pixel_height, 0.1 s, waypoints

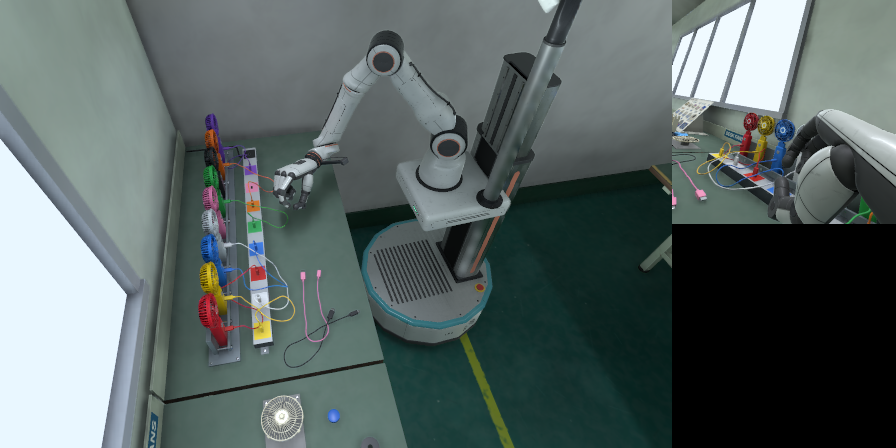R -163 1014 905, -21 63 -75, -60 -69 -41, 6, tips 25 47 155, 26 87 157, 9 62 105, -14 57 94, -30 55 85. Base. Camera 1137, -1 77 64, 100 1 0

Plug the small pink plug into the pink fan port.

R292213121505476508501t500500500i500500500m500500500r500500500l500500500 B500499500
